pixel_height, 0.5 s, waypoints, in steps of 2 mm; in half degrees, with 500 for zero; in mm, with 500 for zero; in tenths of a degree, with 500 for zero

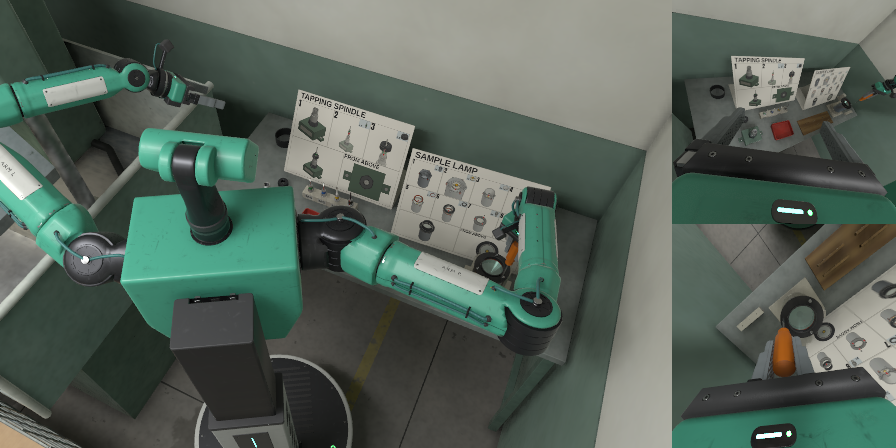R 467 1199 777, 0 100 -1, -60 1 80, 25. L -334 938 1098, 76 58 31, 53 -27 -80, 110. Base. Camera 2283, -1 81 59, 100 1 0

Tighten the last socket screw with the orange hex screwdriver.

R513251542500489500475 L210096673 B500500500
